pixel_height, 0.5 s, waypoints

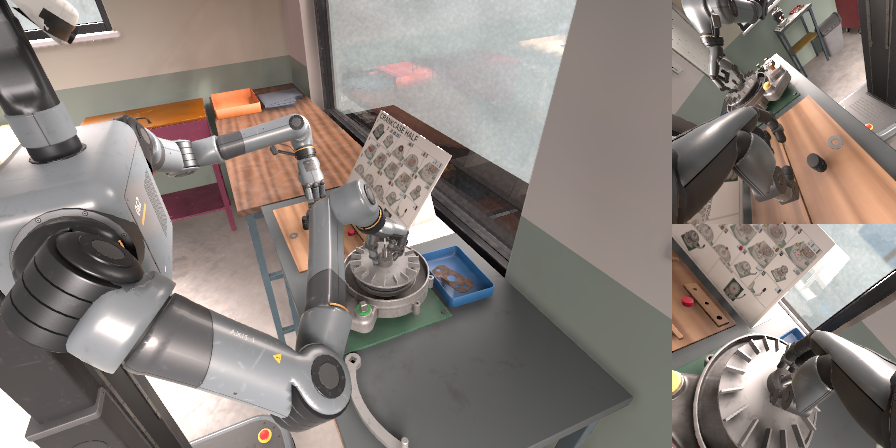R 70 575 666, -5 100 -4, 81 7 58, 30, tips 17 24 123, 26 71 124, 6 70 124, -14 43 56. L -126 600 973, -1 100 1, -35 -1 93, 21, tips 17 -20 108, 26 -72 109, 6 -44 75, -13 -40 67. Base. Camera 702, -5 58 82, 100 8 0

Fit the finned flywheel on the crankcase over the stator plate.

R382255129500500500507t500496500i500504500m500505500r500500500 L309201103500500500501t500500500i500500500m500500499r500500499 B500500500
